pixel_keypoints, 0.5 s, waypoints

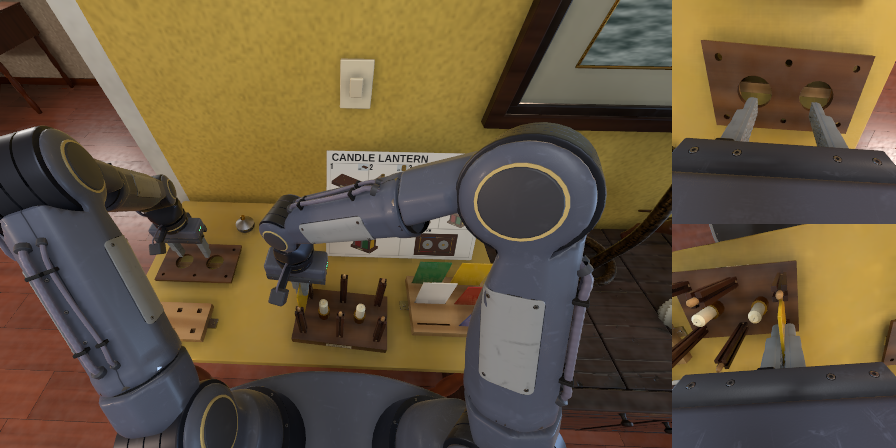R -72 138 623, 1 63 78, -99 -8 8, 2. L -380 75 779, 0 62 78, -100 -3 3, 60. Base. Camera 1528, 0 -62 -78

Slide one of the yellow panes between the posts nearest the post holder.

R463573581472613570464611569 L339499499 B500500500
